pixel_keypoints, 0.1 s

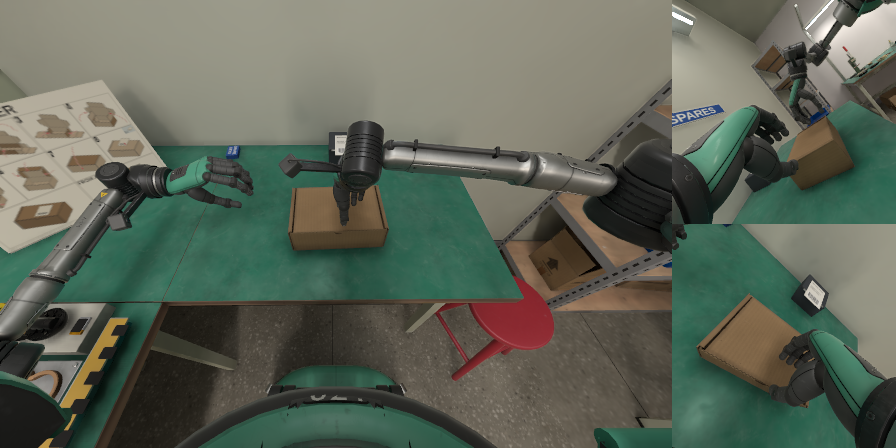R 16 -30 507, 0 70 71, -5 -71 70, 43, tips 15 17 125, 21 75 125, 4 75 125, -13 75 122, -28 77 110. L -211 -61 499, 73 32 61, -67 50 55, 40, tips 15 -19 125, 21 -74 126, 4 -74 125, -12 -75 122, -28 -77 109. Base. Head 0 46. Camera 1308, 0 -62 -79

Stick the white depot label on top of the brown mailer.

R512391508510468545509442519t500504500i500497500m500497500r500497500l500497500 L343421500398470504412445496t500501500i500501500m500501500r500500500l500500500 B500500500
